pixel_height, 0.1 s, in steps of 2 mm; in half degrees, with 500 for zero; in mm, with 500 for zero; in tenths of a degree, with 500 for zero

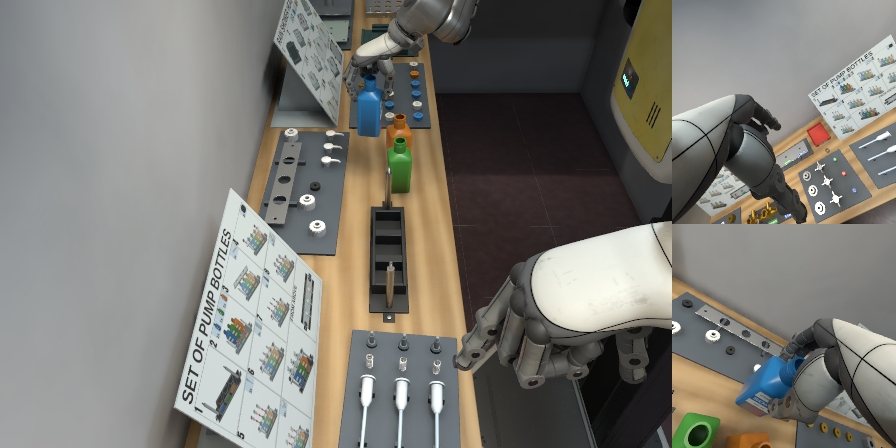R 52 684 1110, 0 100 0, -98 0 20, 47, tips 13 19 134, 26 83 135, 7 83 135, -11 45 61. L 145 371 226, 0 100 0, 100 0 -4, 74, tips 9 10 133, 16 -112 134, 6 -47 80, -11 -44 72. Base. Camera 1760, -3 70 71, 100 4 0

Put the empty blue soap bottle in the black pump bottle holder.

R371097549500498499485t501523495i499489498m500488497r500501500 L547357694500500500499t500500500i500500501m500500500r500500500 B500500500
